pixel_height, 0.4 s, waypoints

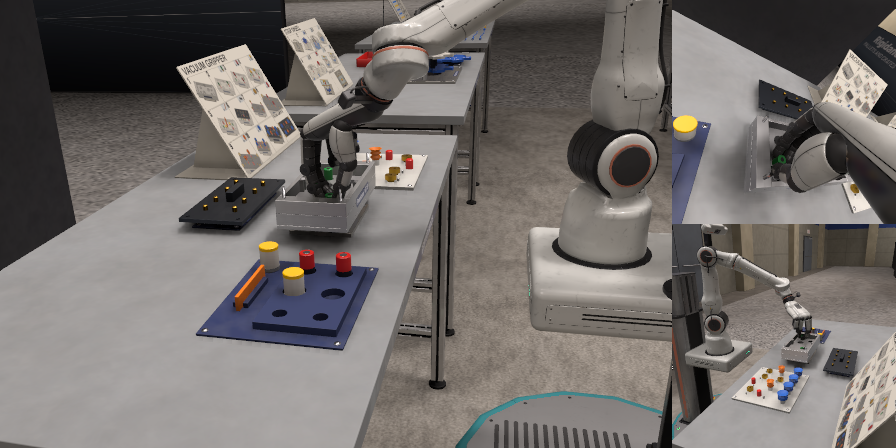R -24 392 1145, -2 100 2, -75 -3 66, 7, tips 22 52 176, 34 82 178, 9 80 177, -14 61 79, -31 59 72. Base. Camera 468, -1 37 93, 100 4 0

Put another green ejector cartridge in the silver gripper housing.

R330193075500500500501t500499500i500501500m500501500r500500500l501500500 B500500500
